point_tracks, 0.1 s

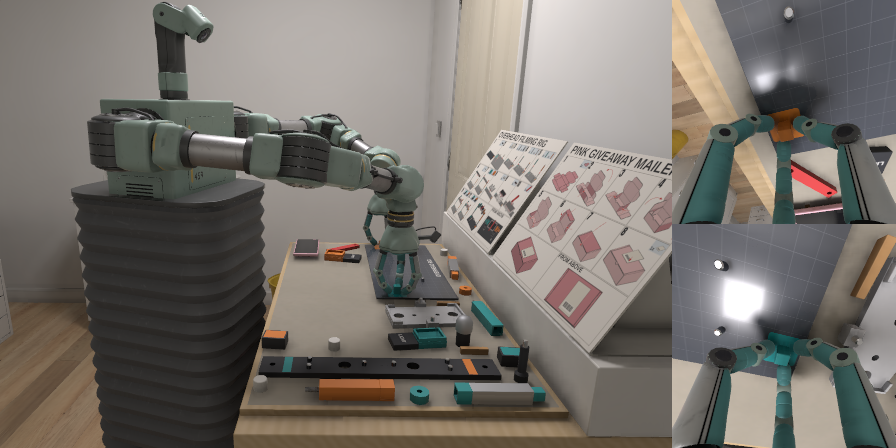R 144 145 1103, -1 97 25, -25 24 -94, 26, tips 0 -21 147, 18 11 147, -18 11 147. L 141 54 1455, -1 97 25, 27 25 -93, 26, tips 0 21 146, 19 -11 146, -18 -11 147. Base. Camera 455, 1 -97 -25
0: (398.8, 235.9, 1.073)
1: (397.9, 281.8, 1.125)
2: (395.3, 289.0, 1.081)
3: (0.000, -0.021, 0.147)
4: (0.018, 0.011, 0.147)
5: (-0.018, 0.011, 0.147)
10: (382.3, 202.3, 1.425)
11: (383.5, 242.6, 1.433)
12: (378.1, 238.4, 1.477)
13: (0.000, 0.021, 0.146)
14: (0.019, -0.011, 0.146)
15: (-0.018, -0.011, 0.147)
base: (0.000, 0.000, 0.000)

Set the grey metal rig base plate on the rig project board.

0: (398.8, 235.9, 1.073)
1: (397.7, 282.4, 1.121)
2: (395.6, 288.3, 1.085)
3: (0.000, -0.016, 0.147)
4: (0.014, 0.008, 0.147)
5: (-0.014, 0.008, 0.147)
10: (382.3, 202.3, 1.425)
11: (382.9, 242.2, 1.437)
12: (378.6, 238.8, 1.473)
13: (0.000, 0.016, 0.146)
14: (0.015, -0.009, 0.146)
15: (-0.014, -0.008, 0.147)
